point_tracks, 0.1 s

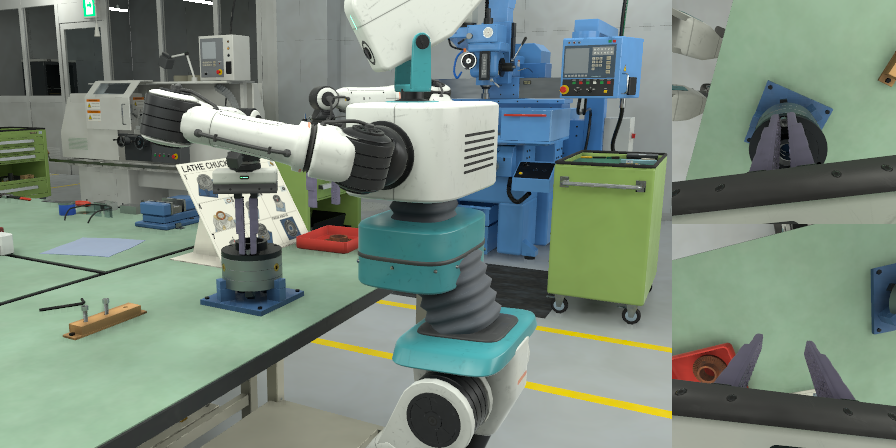R -30 -58 1718, 0 98 20, -77 13 -62, 64. L -184 50 1406, 1 98 20, -100 2 -3, 12. Base. Camera 1256, 0 -98 -20
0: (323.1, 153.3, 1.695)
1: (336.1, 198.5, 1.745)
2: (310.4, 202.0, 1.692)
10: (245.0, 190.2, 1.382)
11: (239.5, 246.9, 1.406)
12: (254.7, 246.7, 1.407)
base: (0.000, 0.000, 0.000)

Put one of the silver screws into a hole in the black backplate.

0: (322.8, 153.1, 1.695)
1: (336.0, 198.2, 1.745)
2: (310.1, 201.8, 1.692)
10: (244.7, 190.6, 1.383)
11: (235.8, 247.0, 1.409)
12: (257.6, 247.4, 1.404)
